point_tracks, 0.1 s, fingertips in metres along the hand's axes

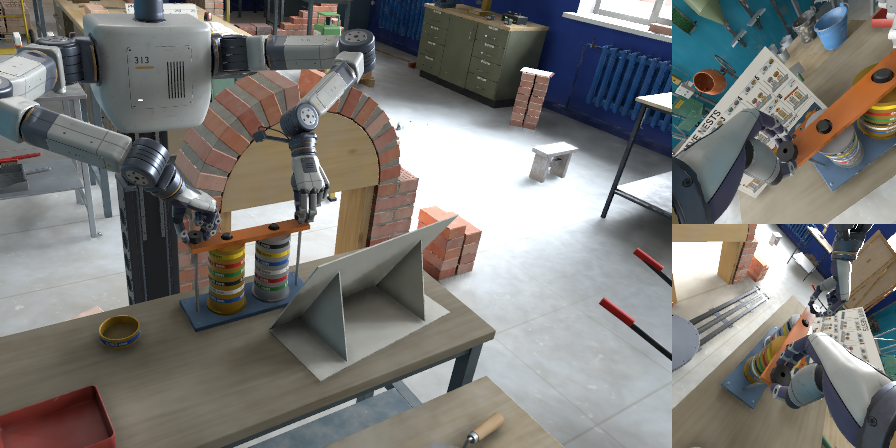R -304 24 1207, -10 87 48, 76 -25 60, 26, tips 16 26 124, 23 67 125, 5 66 125, -11 43 56, -22 42 51. L -82 -23 1335, -10 87 49, -37 -49 79, 26, tips 14 -26 124, 24 -67 125, 6 -66 125, -10 -43 56, -22 -42 51. Base. Camera 856, 10 -87 -49
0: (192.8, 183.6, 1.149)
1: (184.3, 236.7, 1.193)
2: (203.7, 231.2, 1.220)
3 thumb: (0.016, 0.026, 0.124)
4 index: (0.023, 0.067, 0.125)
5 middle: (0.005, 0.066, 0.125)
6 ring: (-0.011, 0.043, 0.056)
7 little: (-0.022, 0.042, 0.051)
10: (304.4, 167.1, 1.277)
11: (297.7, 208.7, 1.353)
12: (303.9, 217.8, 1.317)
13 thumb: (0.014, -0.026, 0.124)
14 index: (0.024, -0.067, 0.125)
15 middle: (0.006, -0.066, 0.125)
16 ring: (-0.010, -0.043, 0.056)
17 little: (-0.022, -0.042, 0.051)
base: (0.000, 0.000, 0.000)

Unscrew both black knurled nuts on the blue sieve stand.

0: (192.9, 183.7, 1.148)
1: (190.5, 237.3, 1.193)
2: (198.1, 230.9, 1.219)
3 thumb: (0.015, 0.042, 0.120)
4 index: (0.023, 0.059, 0.123)
5 middle: (0.006, 0.059, 0.123)
6 ring: (-0.010, 0.043, 0.056)
10: (304.1, 167.2, 1.276)
11: (295.5, 211.0, 1.342)
12: (305.4, 215.6, 1.327)
13 thumb: (0.018, -0.042, 0.120)
14 index: (0.023, -0.058, 0.123)
15 middle: (0.005, -0.058, 0.122)
16 ring: (-0.010, -0.042, 0.056)
17 little: (-0.021, -0.041, 0.052)
base: (0.000, 0.000, -0.001)
